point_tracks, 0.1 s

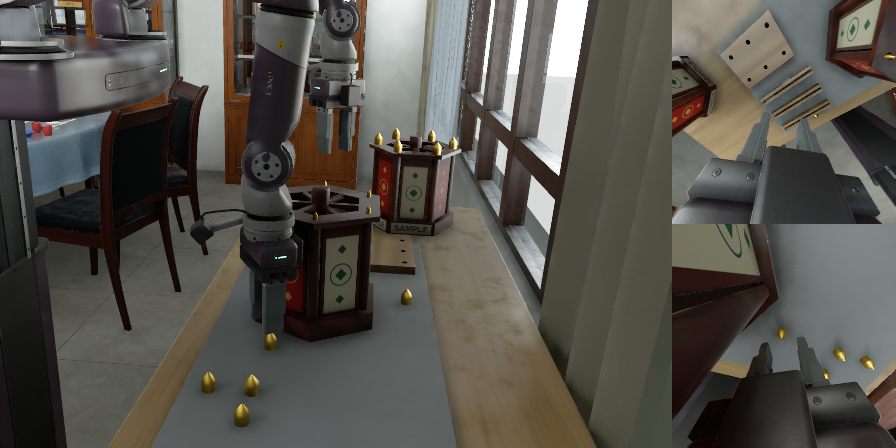R -97 129 869, -5 95 32, 44 31 -84, 38. L -2 -148 1165, -5 95 32, -75 17 -64, 40. Base. Camera 471, 4 -94 -32
0: (266.9, 234.8, 0.831)
1: (258.6, 306.7, 0.893)
2: (272.9, 324.6, 0.845)
10: (337.3, 78.9, 1.126)
11: (321.6, 145.7, 1.145)
12: (345.8, 142.7, 1.184)
base: (0.000, 0.000, 0.000)

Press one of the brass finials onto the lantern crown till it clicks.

0: (266.6, 235.4, 0.831)
1: (258.5, 307.1, 0.894)
2: (272.9, 325.1, 0.845)
10: (337.3, 78.9, 1.126)
11: (321.6, 145.7, 1.145)
12: (345.8, 142.7, 1.183)
base: (0.000, 0.000, 0.001)
